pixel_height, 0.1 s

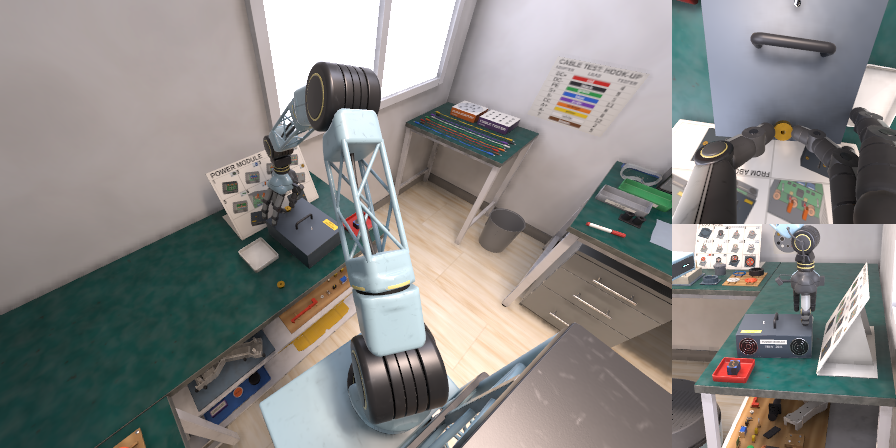R -204 747 809, -2 100 -5, -65 -5 -76, 21, tips 0 -24 175, 30 95 177, 0 20 178, -30 94 176. Camera 862, 0 73 69, 100 0 0

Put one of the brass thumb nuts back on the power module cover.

R286206113500507500485t500508497i500500500m500487496r500500500
